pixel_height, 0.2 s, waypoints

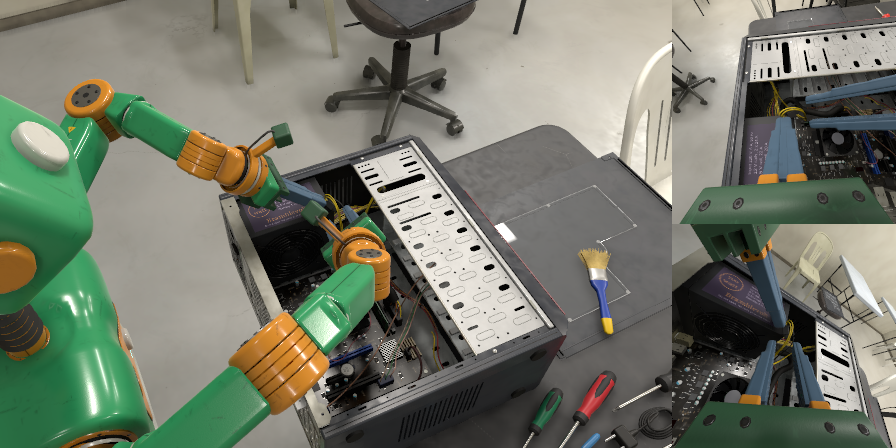R 4 733 611, -15 54 83, 76 -47 44, 24. L -34 733 649, 64 72 28, 41 0 -91, 0. Camera 908, 0 77 64, 100 0 0

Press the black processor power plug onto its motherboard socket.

R341221174498509517502 L316200175500500500502
